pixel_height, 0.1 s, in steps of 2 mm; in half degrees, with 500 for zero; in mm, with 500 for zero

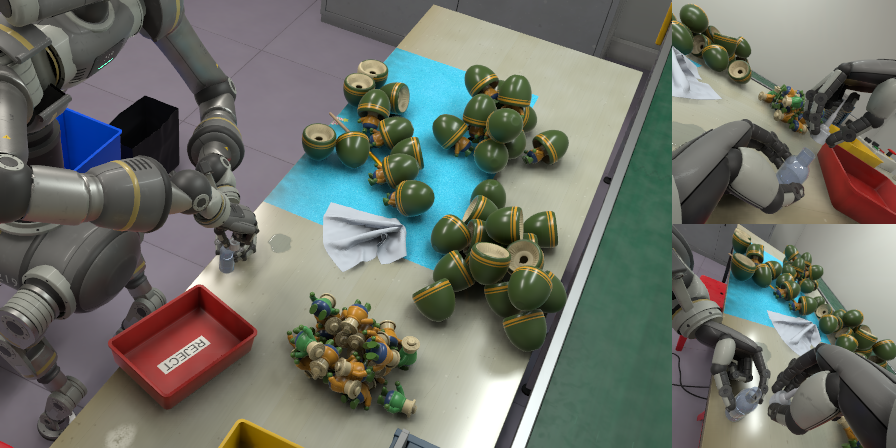R -66 1113 1152, -5 99 9, 87 0 49, 11, tips 12 28 103, 19 49 104, 5 53 105, -8 36 47, -19 35 43. L -75 1169 1177, -25 26 -93, -97 0 26, 22, tips 14 -23 104, 20 -57 105, 6 -57 105, -8 -34 51, -17 -33 47. Camera 1959, 7 67 74, 99 -11 0

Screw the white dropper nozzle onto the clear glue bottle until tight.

R232240423500500500489t501517494i499493498m500489495r500500500l500500500 L227253393500500500485t503468485i498517494m498517492r500500499l500500498
